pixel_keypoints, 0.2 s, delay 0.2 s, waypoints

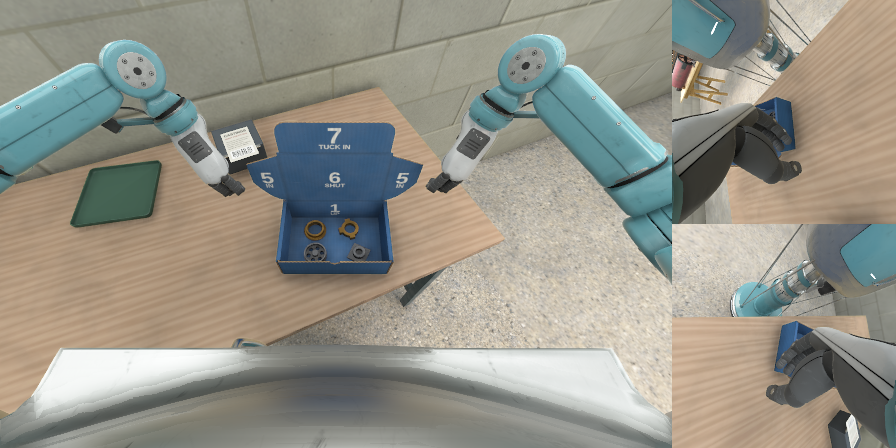R 220 -101 544, 0 9 100, -54 84 -8, 29, tips 15 25 124, 21 69 125, 4 69 125. L -223 -92 541, 0 12 99, -60 -79 9, 29, tips 15 -25 124, 21 -69 125, 4 -69 125. Base. Head 0 60. Camera 594, 0 -50 -87

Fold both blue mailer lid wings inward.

R636394501612411500601438502t500500500i500500500m500500499 L359393503382408502396441503t500501500i500500501m500500500 B500501500 E499500
